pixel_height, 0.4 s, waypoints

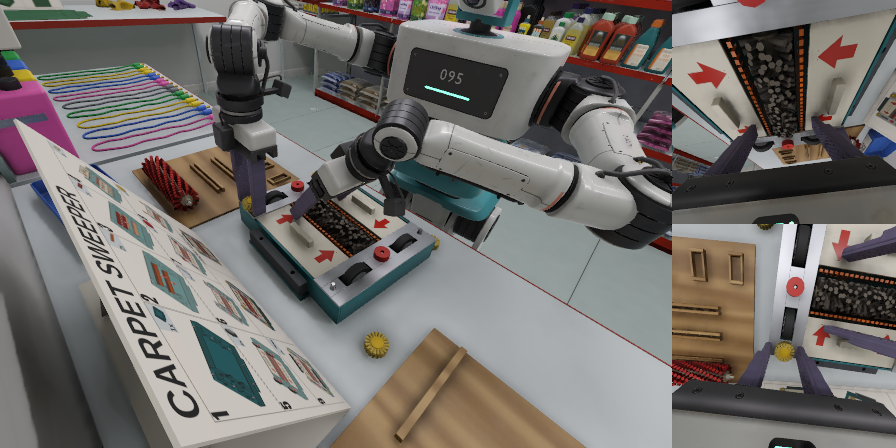R -134 364 480, -1 100 0, 65 0 -76, 46. L -3 366 493, -38 81 45, -76 0 -65, 100. Base. Camera 428, 5 65 76, 100 -8 0

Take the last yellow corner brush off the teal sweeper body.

R250200063500501499479 L318208046498500499500 B500500500
